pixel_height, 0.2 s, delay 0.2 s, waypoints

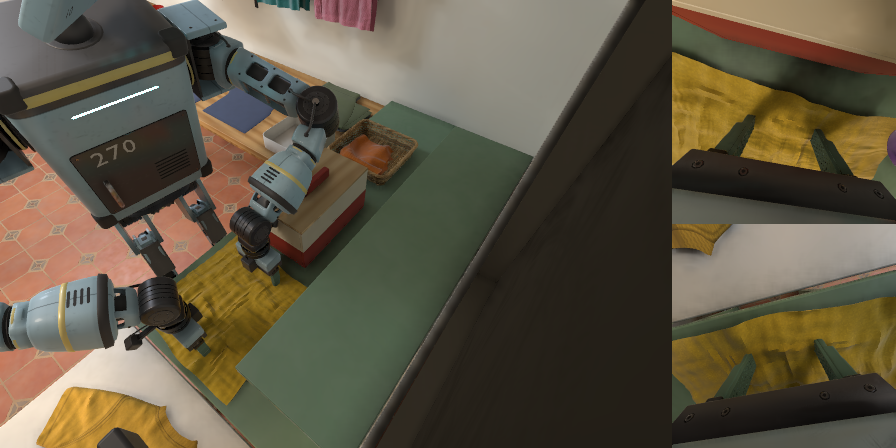R -330 804 293, 0 100 0, -79 0 61, 79. L -186 804 477, 0 100 0, 80 0 -60, 76. Base. Camera 817, 1 78 63, 100 -1 0

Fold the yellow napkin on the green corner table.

R193339012499499500496 L264273012499500501497 B500500500
